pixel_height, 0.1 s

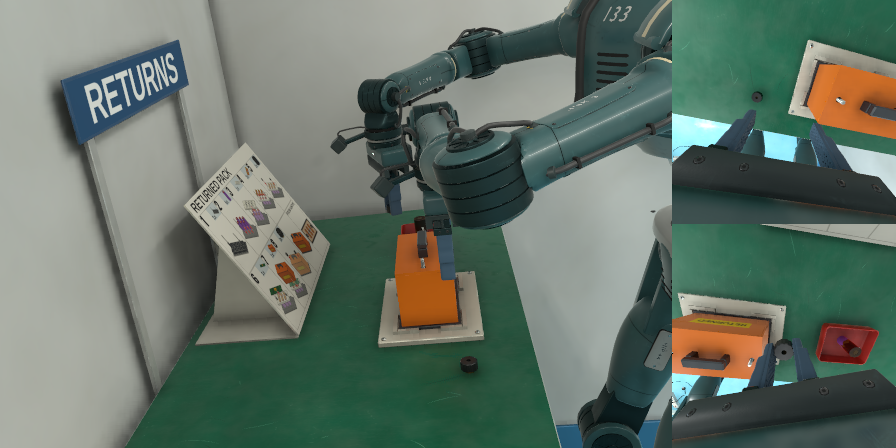R 42 433 1270, 0 100 1, -23 -1 97, 24. L 102 436 991, 0 100 1, 12 -1 99, 76. Base. Camera 593, -5 34 94, 99 15 0

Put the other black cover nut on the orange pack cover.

R405205170500470500493 L456290121500500499500
